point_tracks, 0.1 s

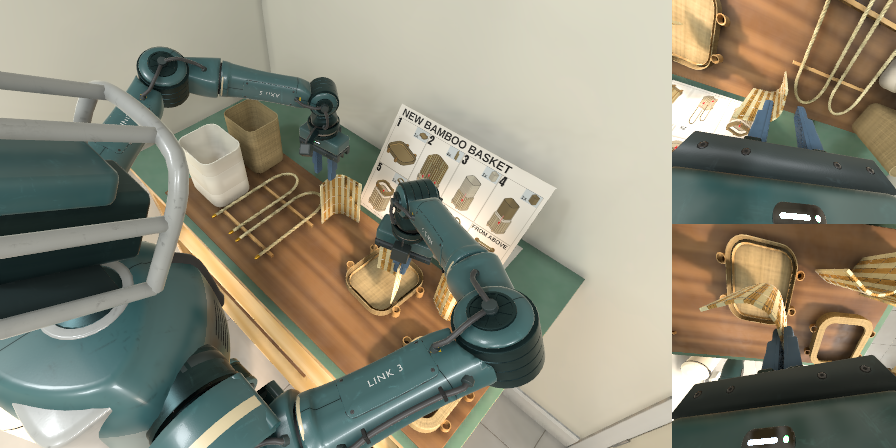R 134 88 858, 0 62 78, 90 35 -27, 3. L -27 -129 1010, 0 63 78, -79 -48 39, 31. Base. Camera 901, 0 -63 -78
0: (407.9, 230.0, 0.764)
1: (394.6, 263.3, 0.861)
2: (405.1, 267.5, 0.854)
10: (322.9, 130.6, 0.917)
11: (315.9, 165.6, 1.020)
12: (332.3, 174.6, 1.000)
base: (0.000, 0.000, 0.000)

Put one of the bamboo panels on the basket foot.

0: (426.4, 223.4, 0.772)
1: (412.5, 256.5, 0.870)
2: (420.5, 261.7, 0.862)
10: (323.0, 130.6, 0.917)
11: (316.0, 165.6, 1.020)
12: (332.3, 174.7, 1.000)
